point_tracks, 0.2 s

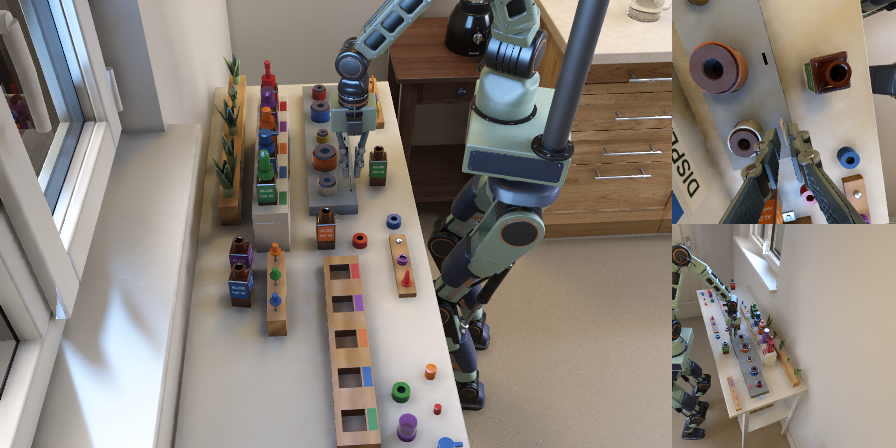R 35 -127 1535, 0 72 69, 100 -4 5, 13. Base. Camera 1067, 0 -72 -69
0: (351.6, 124.0, 1.451)
1: (343.3, 167.6, 1.534)
2: (357.8, 167.0, 1.535)
base: (0.000, 0.000, 0.000)

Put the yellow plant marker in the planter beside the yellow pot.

0: (354.8, 106.4, 1.453)
1: (344.9, 151.0, 1.536)
2: (362.4, 150.3, 1.538)
